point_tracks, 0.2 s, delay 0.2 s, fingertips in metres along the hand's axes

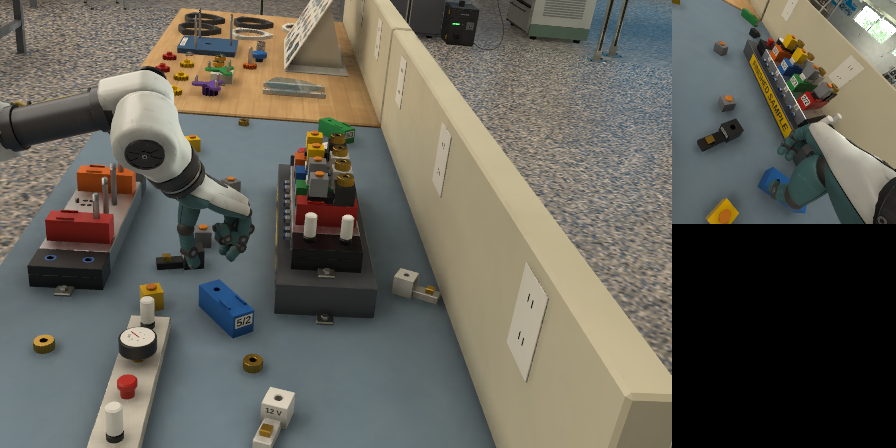R -170 41 996, -10 89 45, 73 -23 64, 38, tips 15 21 124, 24 73 126, 6 73 125, -10 40 66, -22 39 60. Base. Camera 564, 10 -89 -44
0: (212.8, 171.6, 0.943)
1: (192.2, 258.5, 0.978)
2: (227.9, 247.4, 1.015)
3 thumb: (0.015, 0.021, 0.124)
4 index: (0.024, 0.073, 0.126)
5 middle: (0.006, 0.073, 0.125)
6 ring: (-0.010, 0.040, 0.066)
7 little: (-0.022, 0.039, 0.060)
base: (0.000, 0.000, 0.000)

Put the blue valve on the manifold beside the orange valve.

0: (221.8, 181.3, 0.930)
1: (199.9, 268.8, 0.965)
2: (237.3, 258.5, 1.000)
6 ring: (-0.010, 0.040, 0.065)
7 little: (-0.021, 0.040, 0.059)
